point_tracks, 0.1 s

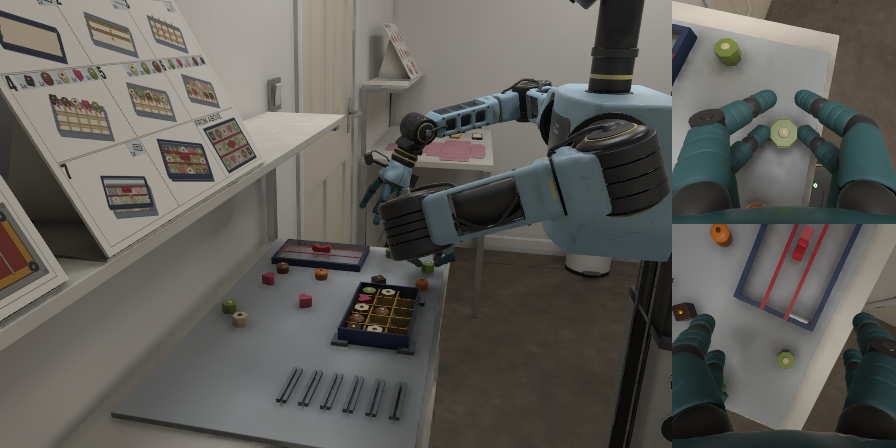R 97 -24 1392, -42 88 21, -20 -31 93, 112, tips 19 -66 131, 19 66 131, -19 66 131, -19 -66 131. L 210 71 1334, -2 41 91, 100 0 2, 14, tips 19 16 130, 19 -14 130, -19 -21 131, -19 21 131. Base. Camera 1364, 1 -95 -32
0: (398.2, 167.3, 1.367)
1: (383.5, 221.4, 1.331)
2: (368.9, 205.1, 1.453)
3: (0.019, -0.066, 0.131)
4: (0.019, 0.066, 0.131)
5: (-0.019, 0.066, 0.131)
6: (-0.019, -0.066, 0.131)
10: (436.0, 233.5, 1.225)
11: (434.3, 254.3, 1.335)
12: (419.5, 254.3, 1.334)
13: (0.019, 0.016, 0.130)
14: (0.019, -0.014, 0.130)
15: (-0.019, -0.021, 0.131)
16: (-0.019, 0.021, 0.131)
base: (0.000, 0.000, 0.000)

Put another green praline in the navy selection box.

0: (398.2, 167.3, 1.367)
1: (383.6, 221.4, 1.331)
2: (369.0, 205.0, 1.453)
10: (434.4, 224.3, 1.197)
11: (433.7, 246.3, 1.307)
12: (415.4, 246.4, 1.305)
13: (0.019, 0.019, 0.131)
14: (0.019, -0.019, 0.132)
15: (-0.019, -0.018, 0.131)
16: (-0.019, 0.018, 0.131)
